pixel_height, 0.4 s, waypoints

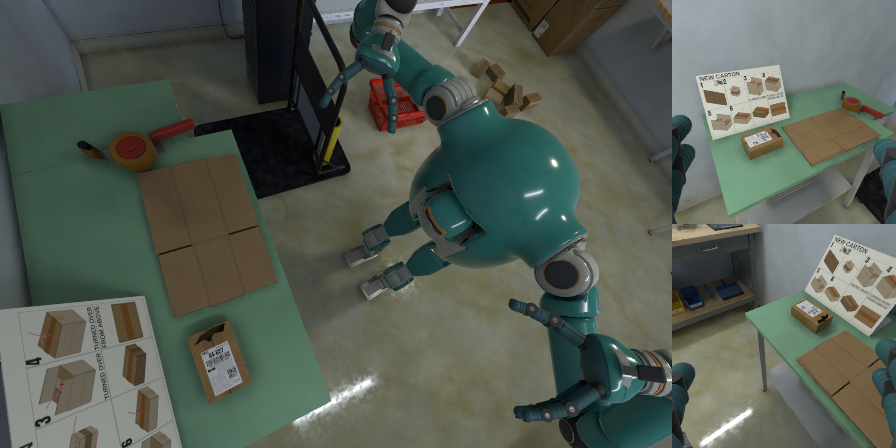R 156 509 428, -23 49 -84, -97 -9 21, 126, tips 0 -75 146, 12 74 147, -12 74 147. L 377 439 -30, -95 28 11, 12 0 99, 126, tips 0 75 145, 12 -74 147, -12 -74 147. Base. Camera 931, 19 92 33, 98 -21 0

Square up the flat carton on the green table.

R357113421501500499500 L521357492501500499500
